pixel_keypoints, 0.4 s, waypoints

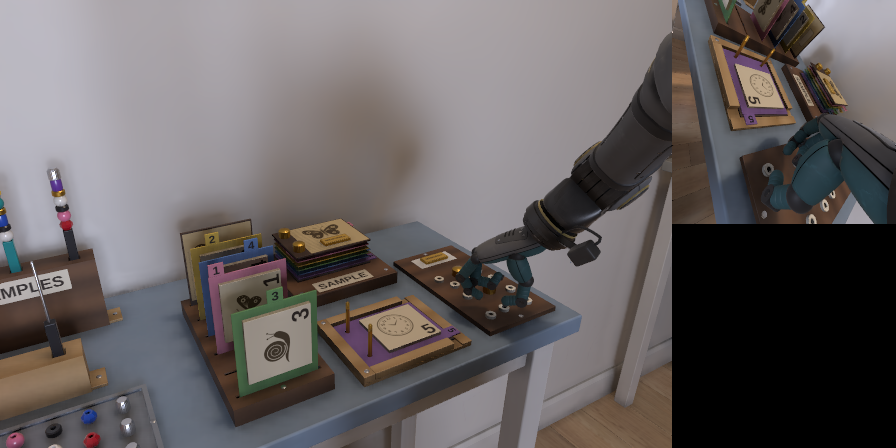R 205 104 675, 1 92 40, -88 -18 44, 13, tips 14 21 90, 14 57 91, 5 37 62. Base. Camera 399, -2 -92 -40

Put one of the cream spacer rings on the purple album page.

R662517514666645512638634515t500500500i500500500m500500500
